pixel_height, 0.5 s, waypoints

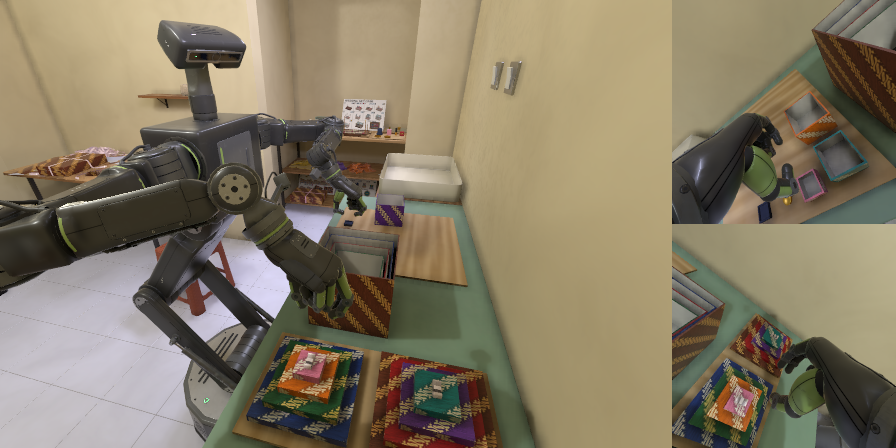R -28 343 366, 0 100 1, 97 1 -25, 38, tips 15 20 124, 24 74 126, 6 73 125, -10 40 66, -22 39 60. L 45 454 905, 0 100 0, -97 0 25, 19, tips 17 -24 106, 17 -71 108, 6 -44 74, -10 -40 66, -21 -39 60. Base. Camera 581, 0 47 88, 100 0 0

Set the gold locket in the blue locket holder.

R317303238500500500499t500500500i500500500m500500500r500501500l501500500 L346221051500500500499t499500500i500500499m500500499r500500500l500500500 B500500500
